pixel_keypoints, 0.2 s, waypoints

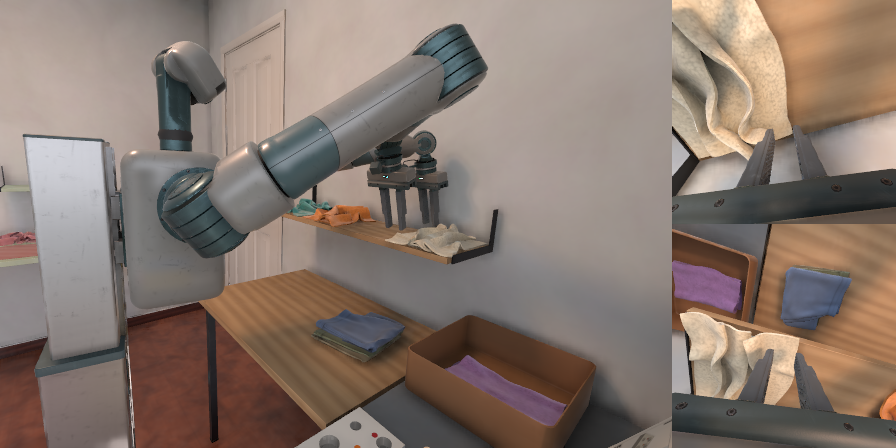R 173 0 951, 16 90 40, -75 -15 64, 33. L 317 -10 1093, 17 93 31, -53 -18 83, 30. Base. Camera 564, 4 -98 -19

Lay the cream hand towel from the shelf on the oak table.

R553449517565509516549505517 L591446502588496502600500502 B500500500
